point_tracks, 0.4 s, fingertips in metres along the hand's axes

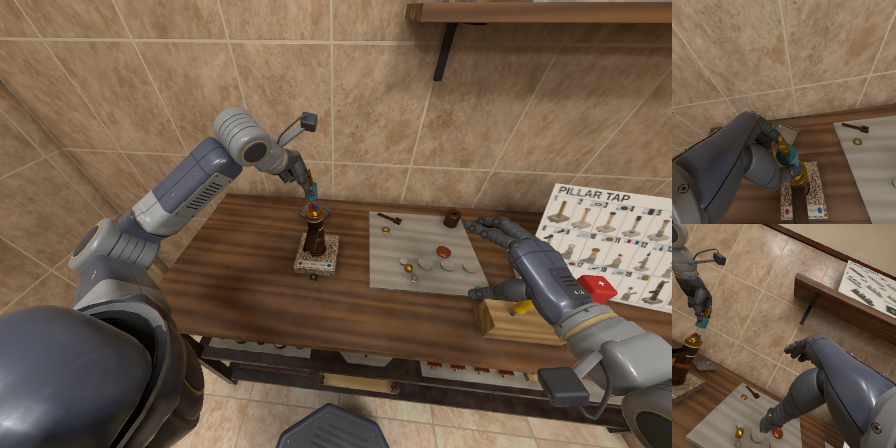R 237 60 383, -26 2 97, -1 -100 2, 96, tips 15 -12 123, 21 106 124, 4 106 125, -13 107 122, -28 104 102. L -67 -96 573, 42 60 68, 18 68 -71, 16, tips 15 -26 124, 15 -68 125, 7 -45 63, -10 -43 56, -22 -42 51. Base. Head 18 44. Camera 614, 0 -72 -70
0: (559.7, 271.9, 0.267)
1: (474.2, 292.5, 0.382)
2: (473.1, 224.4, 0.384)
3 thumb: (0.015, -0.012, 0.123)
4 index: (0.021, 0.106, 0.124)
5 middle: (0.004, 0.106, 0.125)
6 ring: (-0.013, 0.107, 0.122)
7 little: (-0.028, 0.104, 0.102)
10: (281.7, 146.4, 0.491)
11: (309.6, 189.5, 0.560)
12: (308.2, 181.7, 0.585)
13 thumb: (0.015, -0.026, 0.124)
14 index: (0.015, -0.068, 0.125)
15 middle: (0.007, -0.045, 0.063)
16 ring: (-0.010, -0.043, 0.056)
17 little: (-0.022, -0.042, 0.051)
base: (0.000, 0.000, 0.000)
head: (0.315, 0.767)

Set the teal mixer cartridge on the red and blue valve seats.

0: (559.5, 272.0, 0.267)
1: (474.0, 292.6, 0.382)
2: (472.9, 224.5, 0.384)
10: (282.1, 148.7, 0.493)
11: (309.5, 189.5, 0.568)
12: (308.8, 185.0, 0.583)
13 thumb: (0.016, -0.043, 0.119)
14 index: (0.017, -0.053, 0.120)
17 little: (-0.021, -0.041, 0.052)
